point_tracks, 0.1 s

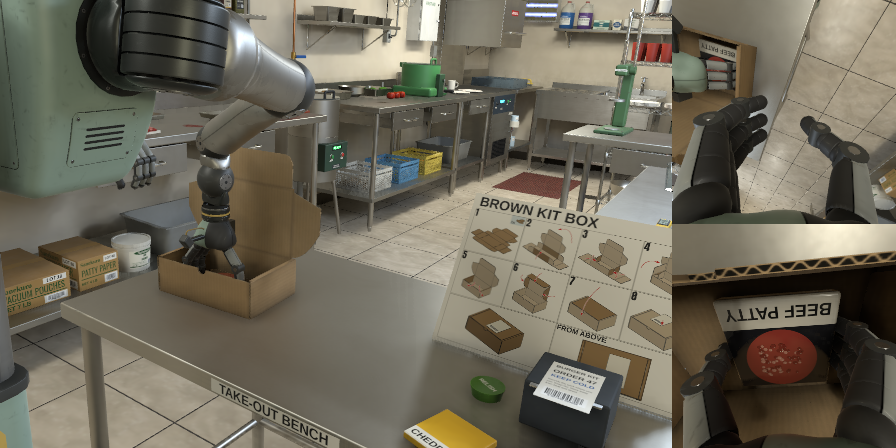R -264 128 1330, -6 95 30, -86 -20 47, 111, tips 0 -69 145, 23 61 146, 0 61 146, -23 60 146. L -465 -98 1364, 15 96 22, -93 6 37, 38, tips 0 29 145, 23 -27 146, 0 -27 147, -23 -27 147. Base. Camera 546, 5 -95 -30
0: (214.9, 229.3, 1.294)
1: (238.6, 288.3, 1.299)
2: (192.7, 274.0, 1.360)
3: (0.000, -0.069, 0.145)
4: (0.023, 0.061, 0.146)
5: (0.000, 0.061, 0.146)
6: (-0.023, 0.060, 0.146)
10: (117.3, 126.6, 1.337)
11: (119.2, 180.7, 1.374)
12: (139.7, 178.6, 1.353)
13: (0.000, 0.029, 0.145)
14: (0.023, -0.027, 0.146)
15: (0.000, -0.027, 0.147)
16: (-0.023, -0.027, 0.147)
base: (0.000, 0.000, 0.000)

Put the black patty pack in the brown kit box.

0: (214.9, 229.9, 1.293)
1: (238.8, 289.1, 1.298)
2: (192.4, 274.6, 1.359)
4: (0.023, 0.062, 0.146)
6: (-0.023, 0.061, 0.146)
10: (117.4, 126.6, 1.337)
11: (119.3, 180.7, 1.374)
12: (139.7, 178.6, 1.353)
13: (0.000, 0.028, 0.144)
14: (0.023, -0.028, 0.146)
15: (0.000, -0.027, 0.146)
